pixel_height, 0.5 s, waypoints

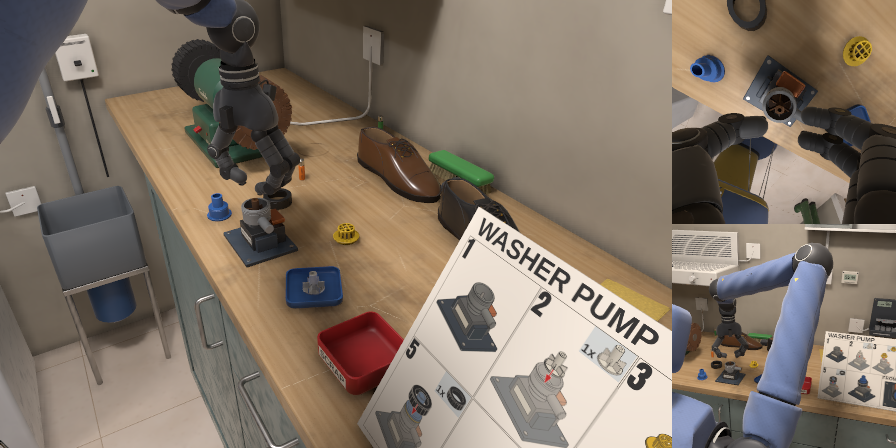R -149 434 819, 2 100 0, 86 -2 -51, 34, tips 0 -29 159, 15 27 160, -15 27 160. Base. Camera 559, -1 53 85, 100 2 0

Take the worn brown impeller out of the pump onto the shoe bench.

R250193109500500501501t500500500i500500500m500499500 B500501500
